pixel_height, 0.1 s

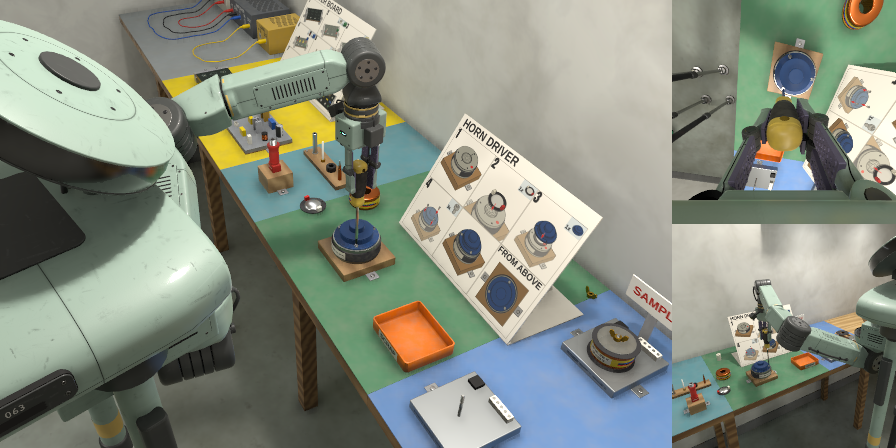R 47 687 1013, 0 100 0, 78 0 63, 31. Base. Camera 924, 0 62 79, 100 0 0

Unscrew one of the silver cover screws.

R358179237500560500469
